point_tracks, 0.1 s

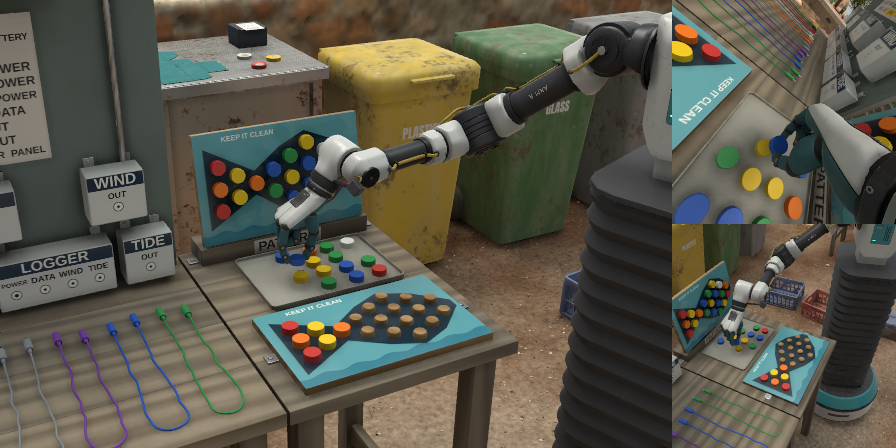R -80 65 1691, -2 90 44, -89 18 -41, 12, tips 15 28 124, 15 67 125, 6 44 69, -10 40 61, -21 40 55. Base. Camera 850, 1 -90 -44
0: (295.8, 201.3, 1.638)
1: (303.3, 253.1, 1.697)
2: (288.8, 256.3, 1.684)
3: (0.015, 0.028, 0.124)
4: (0.015, 0.067, 0.125)
5: (0.006, 0.044, 0.069)
6: (-0.010, 0.040, 0.061)
7: (-0.021, 0.040, 0.055)
base: (0.000, 0.000, 0.000)

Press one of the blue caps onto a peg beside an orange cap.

0: (309.8, 208.3, 1.593)
1: (314.4, 261.9, 1.650)
2: (305.3, 263.9, 1.642)
3: (0.016, 0.042, 0.120)
4: (0.017, 0.053, 0.121)
5: (0.006, 0.044, 0.066)
6: (-0.010, 0.040, 0.058)
7: (-0.021, 0.040, 0.053)
